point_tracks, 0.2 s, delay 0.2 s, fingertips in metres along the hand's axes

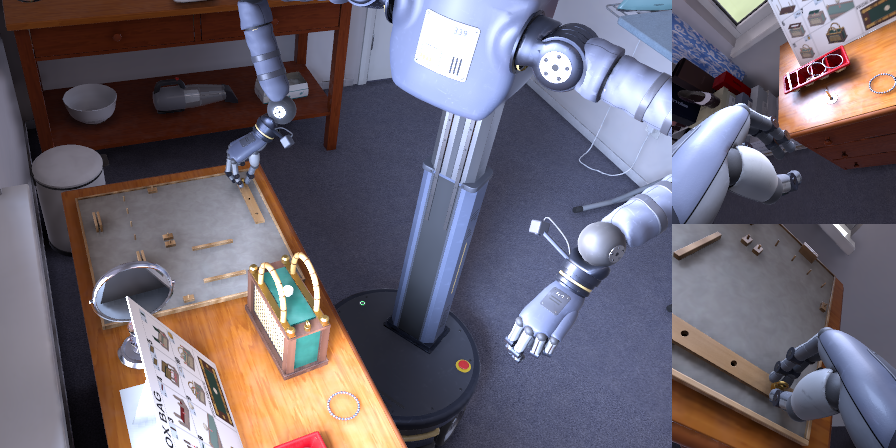R -246 -116 1854, -9 74 66, -92 19 -34, 5, tips 15 36 125, 24 56 126, 7 58 126, -10 40 62, -21 39 56. L 324 211 1207, -9 74 66, 73 -40 55, 21, tips 15 -29 125, 24 -65 125, 6 -65 125, -10 -40 66, -21 -39 59. Base. Camera 1202, 9 -74 -67
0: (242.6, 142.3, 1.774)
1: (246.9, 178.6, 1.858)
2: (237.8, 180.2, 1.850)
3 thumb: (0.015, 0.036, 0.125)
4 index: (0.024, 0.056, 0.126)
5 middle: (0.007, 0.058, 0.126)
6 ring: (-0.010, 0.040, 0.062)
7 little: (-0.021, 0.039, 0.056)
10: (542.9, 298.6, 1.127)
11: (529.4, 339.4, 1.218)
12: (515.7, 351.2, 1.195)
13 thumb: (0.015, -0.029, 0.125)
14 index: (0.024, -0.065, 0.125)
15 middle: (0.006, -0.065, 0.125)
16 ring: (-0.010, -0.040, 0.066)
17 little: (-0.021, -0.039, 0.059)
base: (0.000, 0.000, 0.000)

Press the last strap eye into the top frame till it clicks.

0: (242.9, 138.0, 1.762)
1: (246.3, 174.9, 1.845)
2: (239.0, 176.1, 1.838)
3 thumb: (0.016, 0.047, 0.121)
4 index: (0.023, 0.051, 0.124)
5 middle: (0.006, 0.052, 0.124)
6 ring: (-0.010, 0.041, 0.058)
7 little: (-0.021, 0.040, 0.053)
10: (543.0, 298.6, 1.127)
11: (529.5, 339.3, 1.218)
12: (515.6, 351.2, 1.195)
16 ring: (-0.010, -0.040, 0.065)
